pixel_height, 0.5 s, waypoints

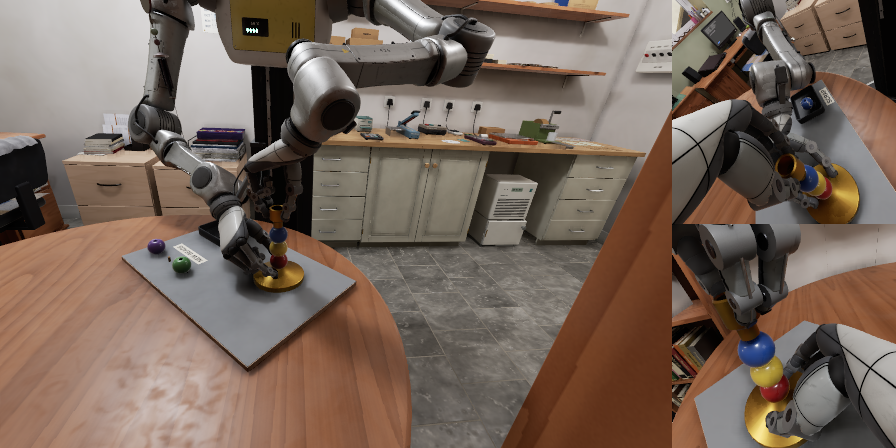R -103 349 527, 75 66 -4, -8 3 -100, 27, tips 14 20 134, 17 80 136, 7 47 79, -11 44 70. L -98 230 524, 0 100 -1, 88 -1 -47, 21, tips 15 -31 134, 26 -69 134, 7 -67 135, -11 -47 60. Base. Camera 392, 3 43 90, 100 -6 0

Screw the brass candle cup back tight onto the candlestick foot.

R275266037500500501498t500502500i499498500m500500500r500499499 L275209163501622500485t500484495i499507498m500505499r500500500 B500500500
